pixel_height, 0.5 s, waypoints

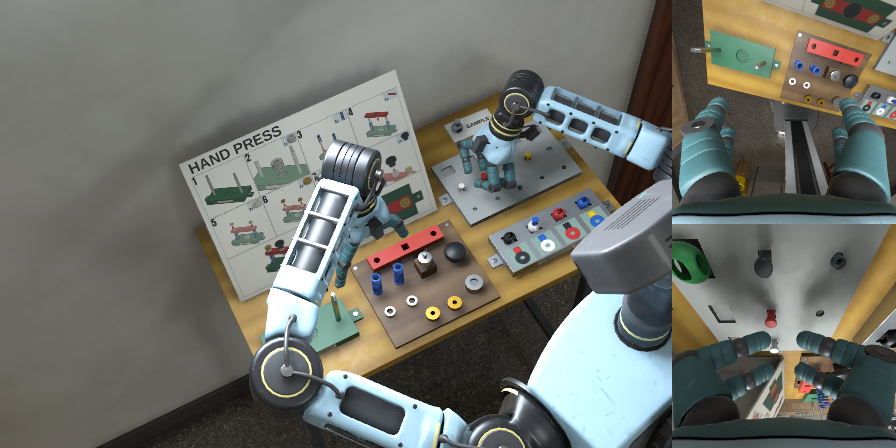R 124 1430 982, -33 93 -17, 44 -1 -90, 21, tips 19 -19 109, 19 19 109, -19 18 109, -19 -18 109. L -84 1214 717, 0 100 0, 77 0 64, 112, tips 19 66 131, 19 -66 131, -19 -66 131, -19 66 131. Base. Camera 1458, -9 84 53, 99 11 0

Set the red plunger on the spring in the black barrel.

R473181008501500500501i500500500m500500500r500500500 L363248244500500500500 B500500500
